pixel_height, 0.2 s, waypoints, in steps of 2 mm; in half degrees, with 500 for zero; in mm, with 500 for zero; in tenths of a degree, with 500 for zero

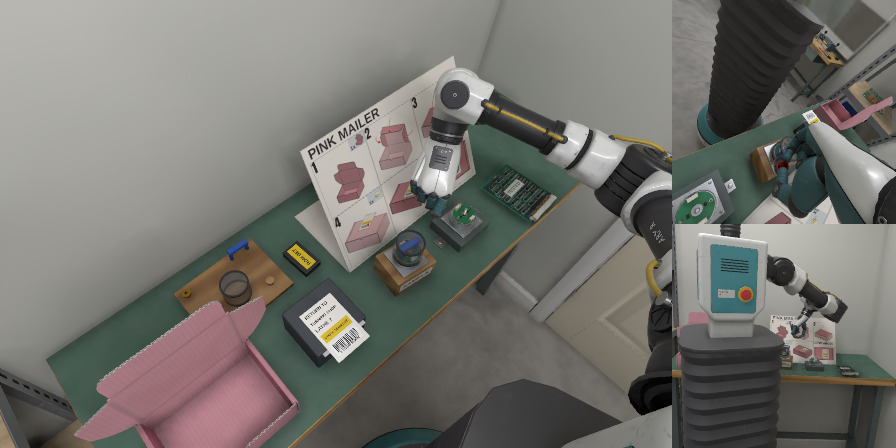R 206 747 525, 5 100 1, -32 3 -95, 3, tips 18 34 106, 18 58 108, 6 45 63, -10 42 56, -22 42 51. Base. Camera 1738, 1 84 54, 100 -1 0

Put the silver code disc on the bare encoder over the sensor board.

R438204492500498502497t500504498i501495498m500499500r500500500l501499501 B500500500
